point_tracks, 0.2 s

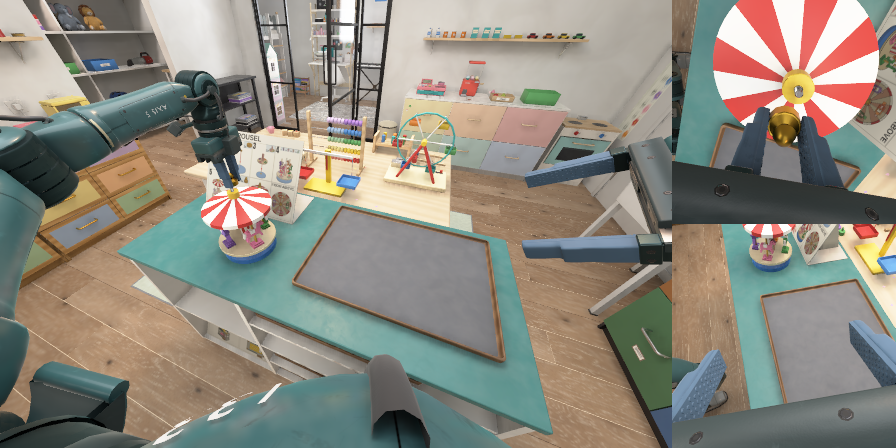R 239 -17 264, -65 12 75, 46 -72 52, 110. L -273 -116 589, 2 75 66, 22 -65 73, 26. Base. Camera 559, 0 -75 -66
0: (741.8, 182.2, 0.175)
1: (537.6, 251.6, 0.231)
2: (537.1, 175.1, 0.298)
10: (213.7, 132.4, 0.510)
11: (235.9, 174.6, 0.606)
12: (226.0, 183.5, 0.572)
base: (0.000, 0.000, 0.000)

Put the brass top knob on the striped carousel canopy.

0: (741.7, 182.2, 0.175)
1: (537.6, 251.6, 0.231)
2: (537.0, 175.1, 0.298)
10: (210.8, 132.9, 0.519)
11: (231.4, 175.3, 0.611)
12: (224.2, 181.9, 0.586)
